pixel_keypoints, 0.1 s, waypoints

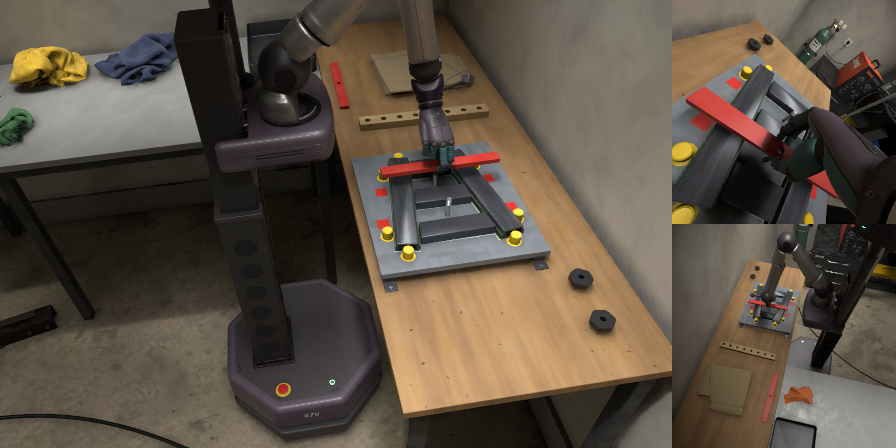R 260 -154 1354, 6 72 69, 19 68 -71, 24, tips 16 27 124, 23 66 126, 6 65 125, -10 43 56, -22 42 50. Base. Camera 1804, -6 -72 -70

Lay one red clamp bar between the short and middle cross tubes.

R602345502598401498600411506t502535485i498480493m499483492r500499501l500500500 B501501500
